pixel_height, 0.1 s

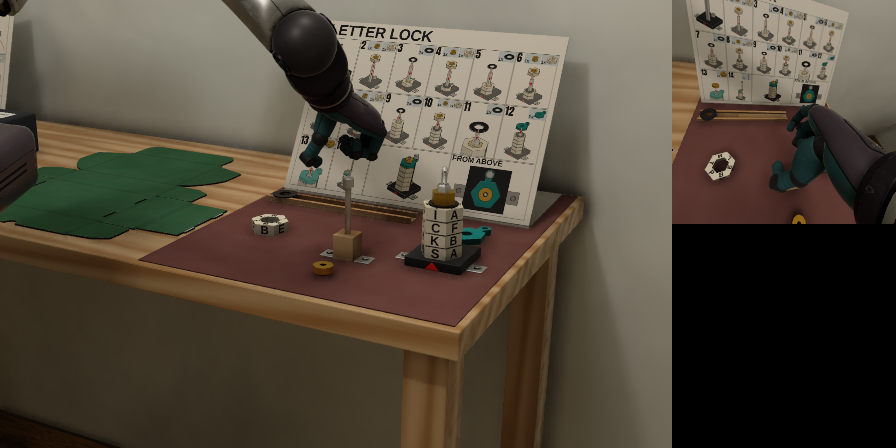R 3 346 1284, -21 92 32, 80 -2 60, 35, tips 16 13 110, 15 81 111, 6 44 74, -10 40 66, -21 39 60. Base. Camera 465, 0 32 95, 100 -1 0

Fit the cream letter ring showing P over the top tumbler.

R294180084499523501501t500500500i500500500m500500500r500499499l500500500 B500500500
